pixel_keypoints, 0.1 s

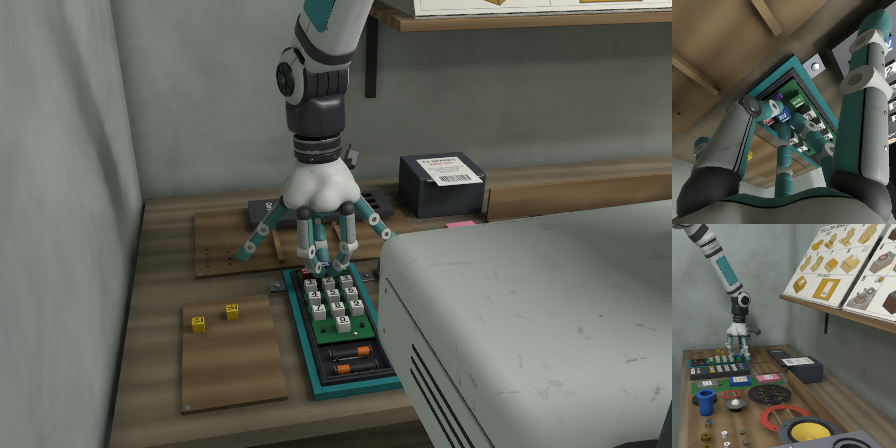R -15 52 831, 5 92 40, 18 38 -91, 14, tips 0 -15 147, 104 -34 137, 8 12 147, -9 12 146, -108 -35 134. Base. Camera 1289, 0 -89 -46

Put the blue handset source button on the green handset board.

R482432504486551496488561512t500503499i503499497m498497498r501497499l500500500 B500500500
